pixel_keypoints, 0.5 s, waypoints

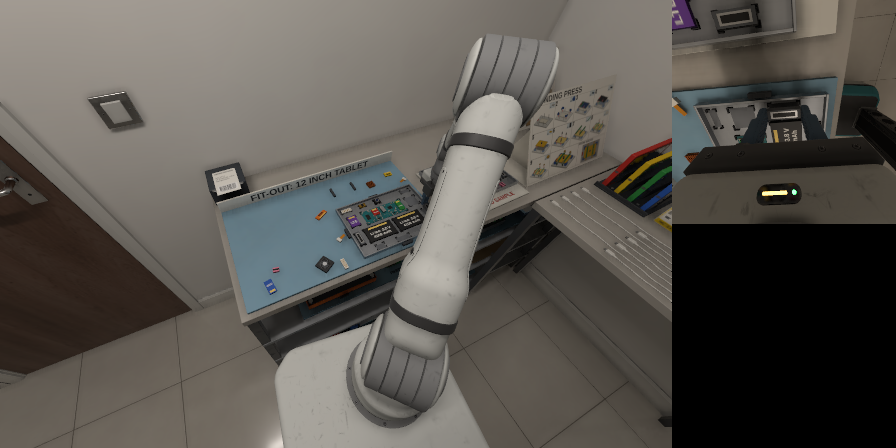R 303 -54 875, 0 62 78, 41 71 -57, 47. Base. Head -17 52. Camera 697, 0 -62 -78

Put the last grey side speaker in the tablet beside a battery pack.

R603436512586468507597486514 B500500500
